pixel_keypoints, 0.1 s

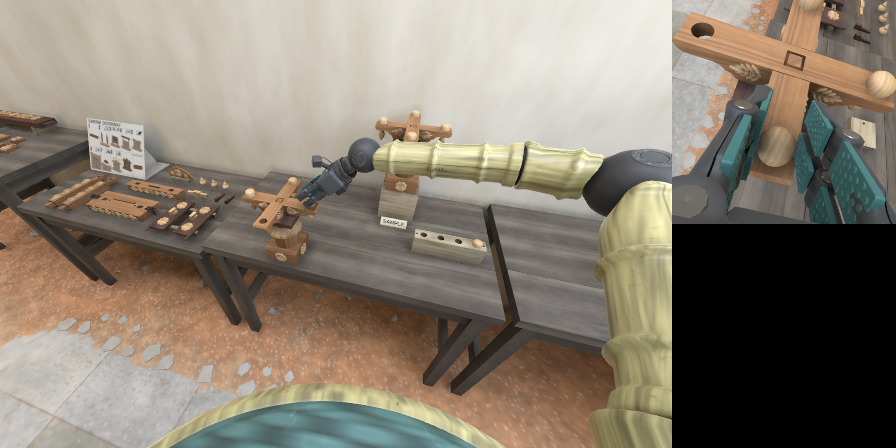R -87 -88 777, -70 37 62, 28 -65 71, 30. Base. Head 9 43. Camera 735, 0 -74 -68

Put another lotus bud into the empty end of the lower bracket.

R498431506470461520473455492 B500500500 E499500
